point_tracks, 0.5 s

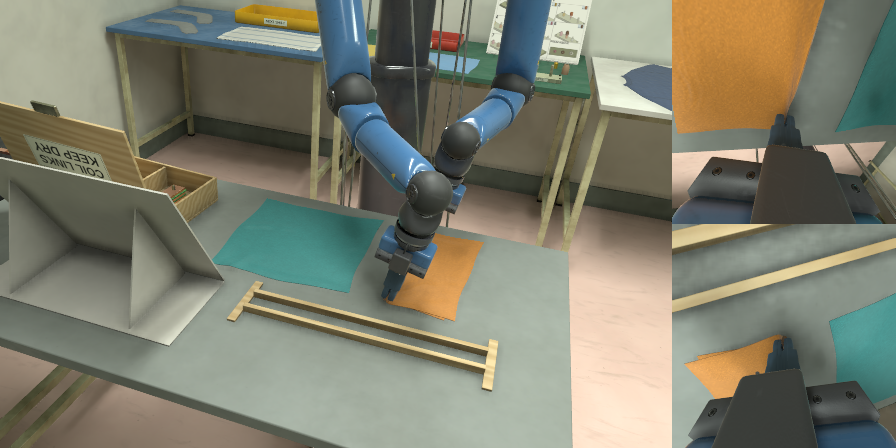R 102 125 1076, -24 79 56, -90 -40 19, 2. L 200 8 1281, -23 79 57, -90 -40 19, 2. Base. Camera 672, 5 -86 -51
0: (409.3, 240.3, 1.009)
1: (395.0, 292.3, 1.074)
2: (384.0, 287.3, 1.079)
10: (442.5, 182.0, 1.213)
11: (419.7, 224.5, 1.283)
12: (429.0, 228.6, 1.279)
base: (0.000, 0.000, 0.000)

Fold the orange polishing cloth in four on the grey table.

0: (407.3, 241.5, 1.012)
1: (399.9, 296.4, 1.075)
2: (375.4, 285.1, 1.084)
10: (441.6, 183.4, 1.215)
11: (413.0, 223.2, 1.289)
12: (433.8, 232.3, 1.279)
